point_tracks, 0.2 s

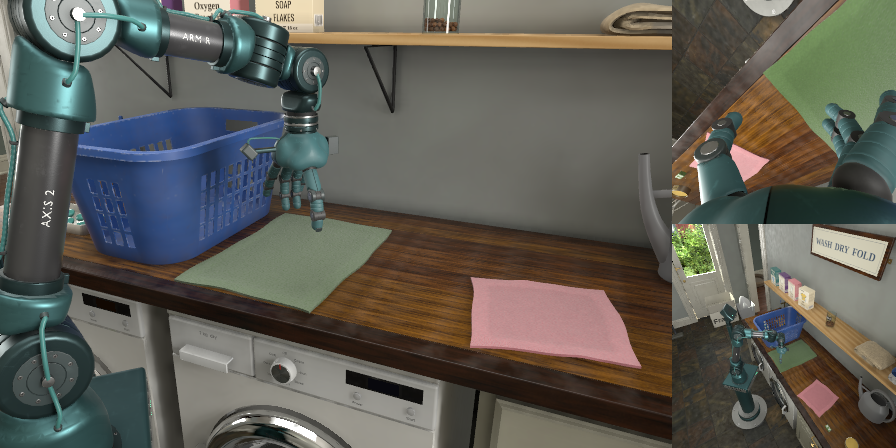R -60 -26 972, 0 94 35, -44 -32 84, 103, tips 0 -63 145, 35 102 129, 12 58 147, -12 58 147, -35 102 129. Camera 1418, 0 -94 -35
0: (300.6, 144.1, 0.930)
1: (315.8, 219.5, 0.921)
2: (289.8, 199.5, 1.024)
3: (0.000, -0.063, 0.145)
4: (0.035, 0.102, 0.129)
5: (0.012, 0.058, 0.147)
6: (-0.012, 0.058, 0.147)
7: (-0.035, 0.102, 0.129)

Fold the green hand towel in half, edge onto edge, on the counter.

0: (284.5, 153.3, 0.973)
1: (298.6, 223.8, 0.972)
2: (275.2, 206.5, 1.060)
3: (0.000, -0.057, 0.144)
5: (0.012, 0.047, 0.147)
6: (-0.012, 0.047, 0.147)
